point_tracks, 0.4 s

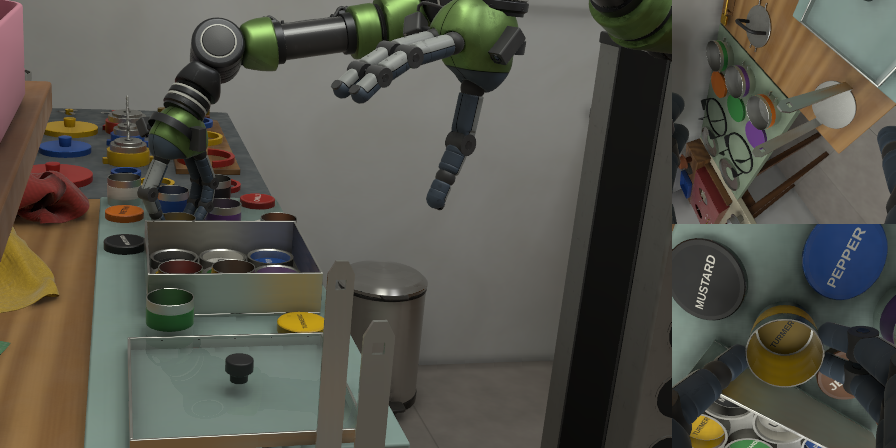R -221 -11 1317, -6 95 30, 60 -20 78, 45, tips 0 -32 145, 12 31 147, -12 30 147. L 55 -70 807, -59 78 -21, 52 56 64, 126, tips 0 75 145, 12 -74 147, -12 -74 147. Base. Camera 457, 7 -95 -30
0: (177.5, 130.7, 1.281)
1: (158.9, 220.1, 1.292)
2: (192.9, 210.9, 1.342)
3: (0.000, -0.032, 0.145)
4: (0.012, 0.031, 0.147)
5: (-0.012, 0.030, 0.147)
10: (478.4, 36.7, 0.832)
11: (438.1, 190.9, 0.854)
12: (356.5, 84.1, 0.760)
13: (0.000, 0.075, 0.145)
14: (0.012, -0.074, 0.147)
15: (-0.012, -0.074, 0.147)
base: (0.000, 0.000, 0.000)

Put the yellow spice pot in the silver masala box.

0: (177.7, 118.9, 1.276)
1: (163.3, 207.6, 1.293)
2: (189.1, 200.9, 1.331)
3: (0.000, -0.020, 0.143)
4: (0.012, 0.021, 0.145)
5: (-0.012, 0.020, 0.145)
10: (478.5, 36.6, 0.832)
11: (438.2, 190.9, 0.854)
12: (356.6, 84.1, 0.760)
